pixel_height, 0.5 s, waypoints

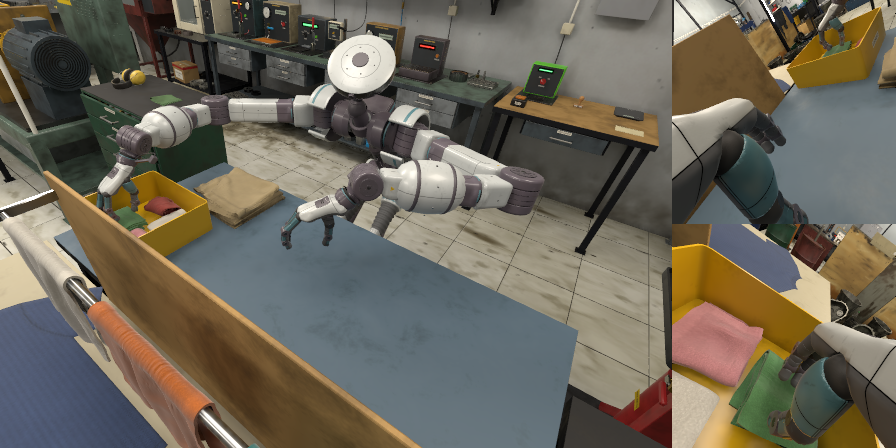R -708 755 1005, 1 100 -1, -61 0 -79, 46, tips 22 26 153, 30 92 154, 6 93 154. L -49 665 781, -17 99 -3, 96 17 23, 93, tips 21 -1 153, 30 -114 155, 5 -114 155. Base. Camera 825, 3 61 79, 100 -5 0

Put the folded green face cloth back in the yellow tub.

R123208079500500500508t500495500i500503500m500503501 L306239160500500500499t500499500i500500500m500500500 B500500500
